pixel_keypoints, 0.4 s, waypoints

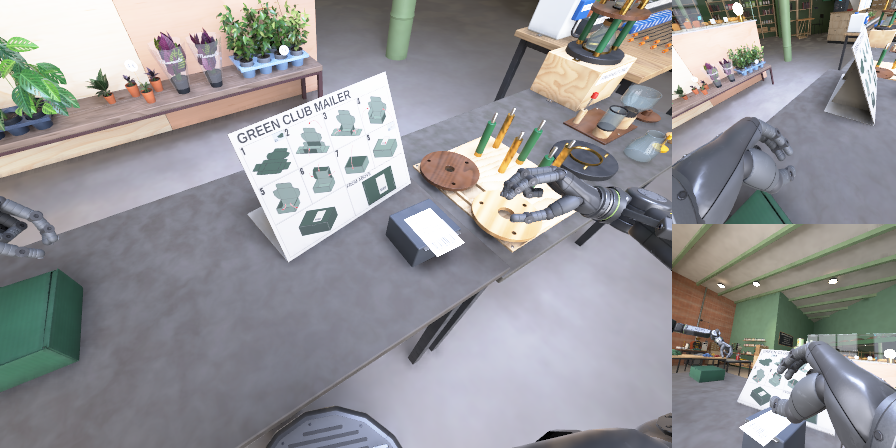R 328 -35 554, -90 37 24, -43 -85 -29, 34, tips 15 22 124, 24 71 125, 6 71 126, -10 40 66, -22 39 59. L -485 34 496, 49 56 66, -3 77 -63, 14, tips 15 -32 124, 24 -61 125, 6 -61 125, -10 -40 66, -22 -39 60. Base. Head -10 48. Camera 596, 1 -64 -77

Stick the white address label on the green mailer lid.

R699491654644540644635505645t500499500i500500500m500499500r500500500l500500500 L123462501198544497213515504t500500500i500500500m500501500r500500500l500500500 B500500500
